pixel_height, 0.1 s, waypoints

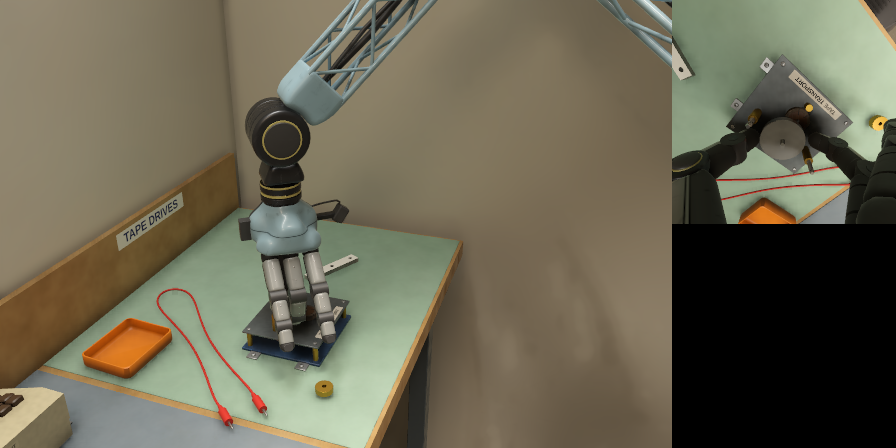R -86 552 868, 1 100 -1, 29 -1 -96, 63, tips 0 -44 169, 30 124 157, 0 42 172, -30 124 157. Camera 610, -1 43 90, 100 2 0

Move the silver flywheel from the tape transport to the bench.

R287300058500498500491t500504493i500500501m500497496r500500501
